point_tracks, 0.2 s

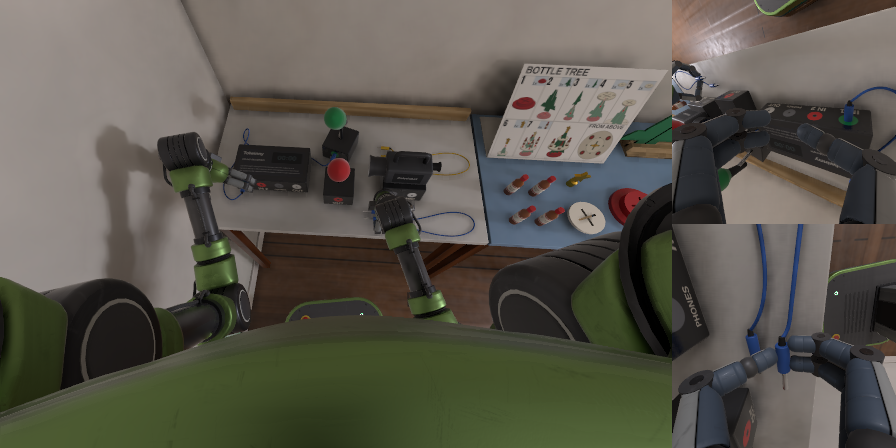R 139 -12 890, 0 34 94, -1 94 -34, 9, tips 0 -14 128, 12 12 130, -12 12 130. L -261 -110 795, 51 23 83, -82 -17 55, 26, tips 0 22 129, 12 -21 131, -12 -21 130. Base. Camera 850, 0 -37 -93
0: (383.9, 204.2, 0.777)
1: (377.5, 215.1, 0.895)
2: (377.8, 223.4, 0.885)
3: (0.000, -0.014, 0.128)
4: (0.012, 0.012, 0.130)
5: (-0.012, 0.012, 0.130)
10: (208.4, 168.8, 0.696)
11: (240.4, 184.4, 0.808)
12: (250.4, 185.8, 0.783)
13: (0.000, 0.022, 0.129)
14: (0.012, -0.021, 0.131)
15: (-0.012, -0.021, 0.130)
base: (0.000, 0.000, 0.000)

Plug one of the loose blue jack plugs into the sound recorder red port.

0: (382.8, 204.1, 0.777)
1: (376.3, 216.4, 0.893)
2: (376.5, 222.2, 0.886)
3: (0.000, -0.007, 0.124)
4: (0.012, 0.007, 0.127)
5: (-0.012, 0.007, 0.127)
10: (208.6, 168.4, 0.697)
11: (240.7, 183.8, 0.808)
12: (250.2, 185.3, 0.784)
13: (0.000, 0.019, 0.129)
14: (0.012, -0.019, 0.131)
15: (-0.012, -0.019, 0.130)
